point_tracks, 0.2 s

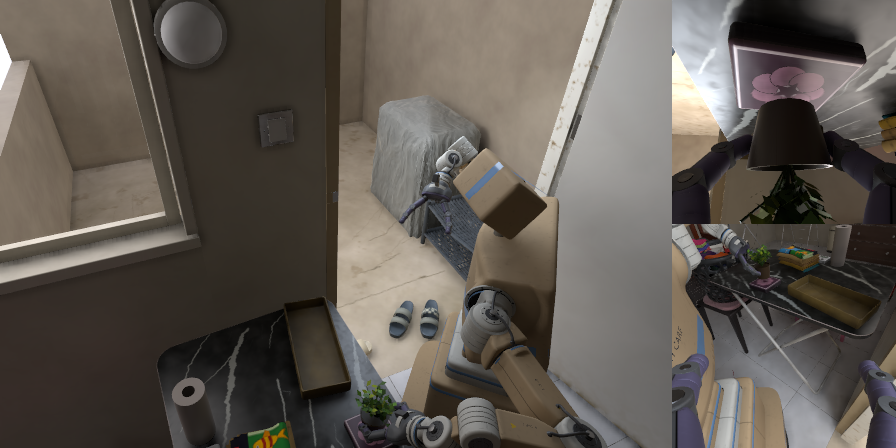R 273 2 1422, -39 85 -35, -87 -22 45, 126, tips 0 -74 146, 0 74 147. L 93 444 1068, -48 17 86, -78 38 -51, 55, tips 0 40 146, 0 -32 146. Camera 1742, 1 -80 -60
0: (436.7, 191.2, 1.464)
1: (447.6, 228.9, 1.389)
2: (402.0, 218.5, 1.455)
3: (0.000, -0.074, 0.146)
4: (0.000, 0.074, 0.147)
10: (407.6, 426.9, 0.965)
11: (363.3, 426.1, 1.049)
12: (387.3, 406.8, 1.087)
13: (0.000, 0.040, 0.146)
14: (0.000, -0.032, 0.146)

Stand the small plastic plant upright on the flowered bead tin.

0: (436.8, 191.2, 1.464)
1: (447.6, 229.0, 1.389)
2: (402.0, 218.5, 1.454)
10: (406.7, 428.8, 0.972)
11: (365.1, 425.8, 1.060)
12: (384.2, 410.5, 1.090)
13: (0.000, 0.029, 0.145)
14: (0.000, -0.017, 0.143)
